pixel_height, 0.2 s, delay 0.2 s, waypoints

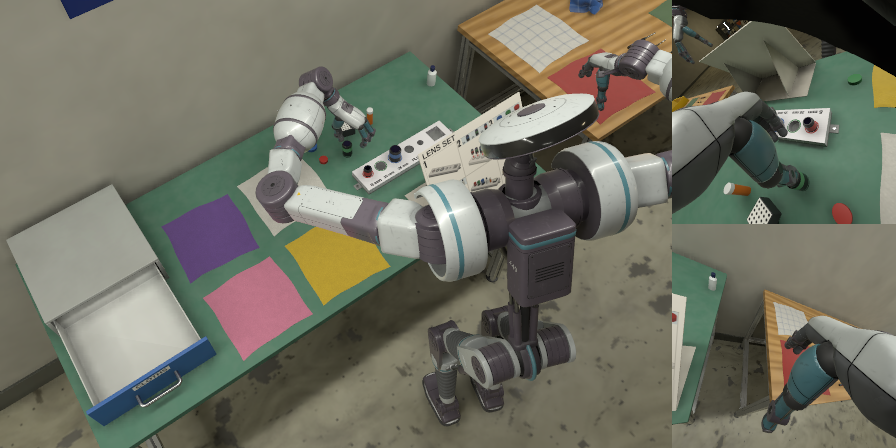R 745 1460 1403, 0 100 0, -14 0 99, 119, tips 21 -14 152, 30 130 154, 6 130 155. L -20 1625 1363, 2 100 0, -96 1 29, 58, tips 21 -19 153, 29 -97 154, 6 -97 154. Base. Camera 1742, -4 85 53, 100 5 0

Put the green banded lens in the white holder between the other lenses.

R592088282499500501500t500500500i500500500 L345133118500529502501t500500500i500500500m500500500 B499500500
